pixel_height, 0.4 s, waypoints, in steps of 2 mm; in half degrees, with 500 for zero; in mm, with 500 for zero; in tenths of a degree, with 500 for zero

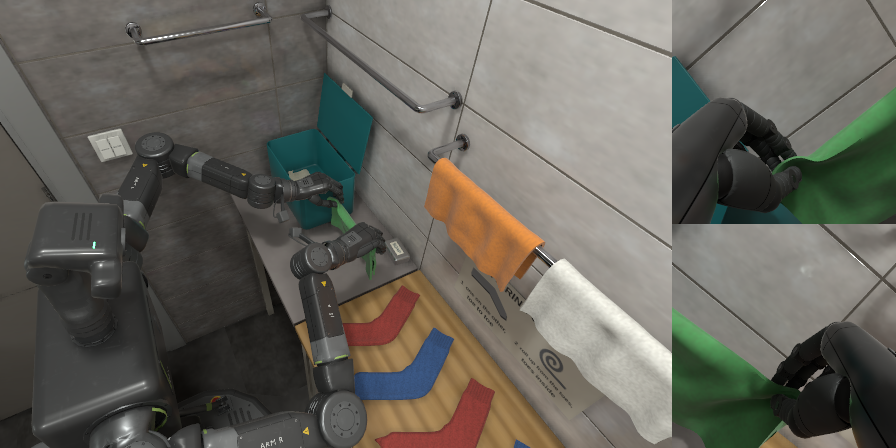R 85 758 636, 42 84 35, 64 -54 54, 1, tips 13 42 122, 21 58 125, 4 58 125, -12 51 121, -28 55 109. L 1 759 801, 58 79 21, -74 61 -27, 1, tips 18 -42 123, 21 -59 125, 4 -56 124, -13 -53 122, -28 -55 109. Base. Camera 1755, 0 73 69, 100 0 0

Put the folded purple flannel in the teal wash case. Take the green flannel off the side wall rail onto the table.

R368246495500500500499t504514495i499490496m500494497r500501500l500500500 L336202494500500499499t499486495i499511496m500502499r500500500l500500500 B500500500
